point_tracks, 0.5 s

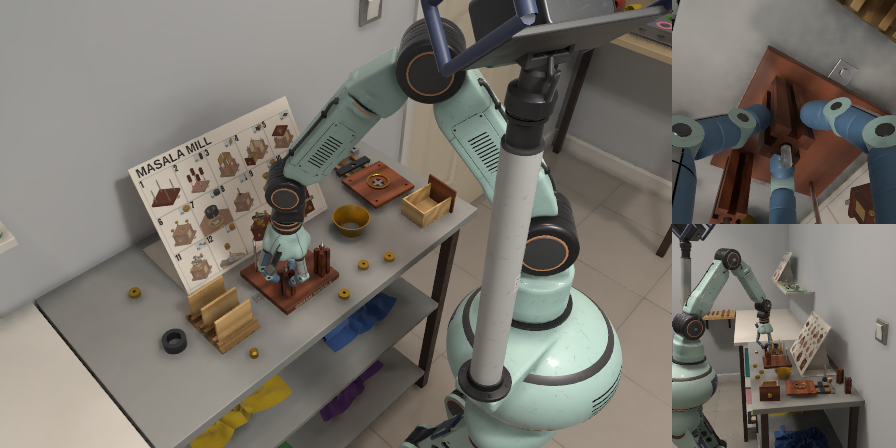R -103 106 1288, -6 70 71, -69 -54 48, 25, tips 0 -19 146, 19 10 147, -19 10 147. Base. Camera 1049, 2 -73 -68
0: (285.6, 234.3, 1.203)
1: (292.7, 280.1, 1.277)
2: (278.6, 267.7, 1.299)
3: (0.000, -0.019, 0.146)
4: (0.019, 0.010, 0.147)
5: (-0.019, 0.010, 0.147)
base: (0.000, 0.000, 0.000)

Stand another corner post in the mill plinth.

0: (285.8, 238.2, 1.210)
1: (293.1, 283.9, 1.284)
2: (278.2, 270.7, 1.307)
3: (0.000, -0.021, 0.146)
4: (0.021, 0.012, 0.146)
5: (-0.021, 0.011, 0.147)
